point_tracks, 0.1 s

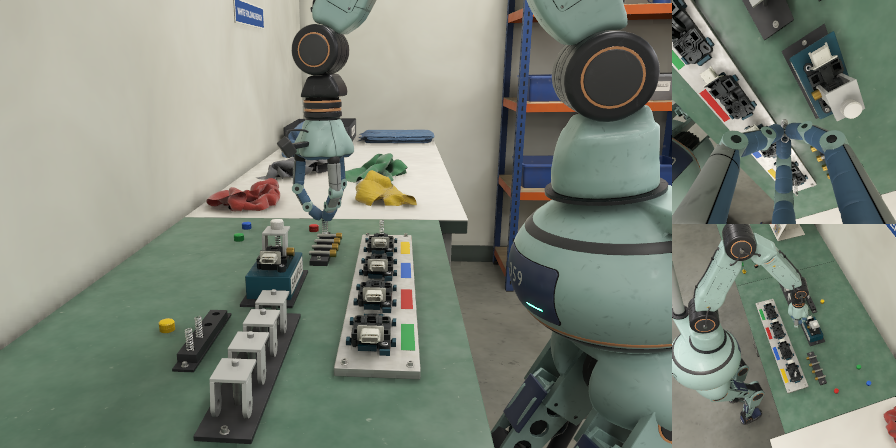R -18 -20 937, 2 97 26, -41 -23 88, 4, tips 0 -9 146, 10 5 146, -9 5 146. Base. Camera 364, -2 -96 -27
0: (322.3, 136.4, 0.906)
1: (327.1, 212.0, 0.926)
2: (321.2, 208.9, 0.948)
3: (0.000, -0.009, 0.146)
4: (0.010, 0.005, 0.146)
5: (-0.009, 0.005, 0.146)
base: (0.000, 0.000, 0.000)

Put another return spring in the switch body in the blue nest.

0: (349.7, 135.6, 0.941)
1: (353.7, 208.2, 0.964)
2: (348.5, 205.8, 0.981)
3: (0.000, 0.001, 0.141)
4: (-0.004, -0.001, 0.138)
5: (0.004, -0.003, 0.138)
